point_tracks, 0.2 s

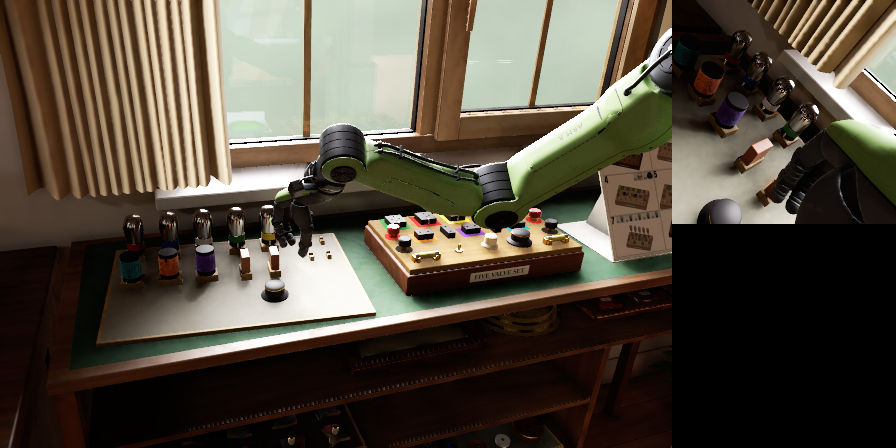R -71 35 989, -3 89 46, -61 -38 70, 30, tips 15 24 124, 24 69 125, 6 69 125, -10 40 66. Base. Camera 569, 3 -90 -43
0: (293.2, 179.1, 0.935)
1: (301.9, 249.0, 0.972)
2: (285.8, 237.5, 1.007)
3: (0.015, 0.024, 0.124)
4: (0.024, 0.069, 0.125)
5: (0.006, 0.069, 0.125)
6: (-0.010, 0.040, 0.066)
base: (0.000, 0.000, 0.000)

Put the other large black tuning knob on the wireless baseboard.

0: (294.2, 178.5, 0.935)
1: (302.6, 248.5, 0.972)
2: (286.5, 237.0, 1.007)
3: (0.015, 0.024, 0.125)
5: (0.006, 0.068, 0.126)
base: (0.020, 0.000, 0.002)
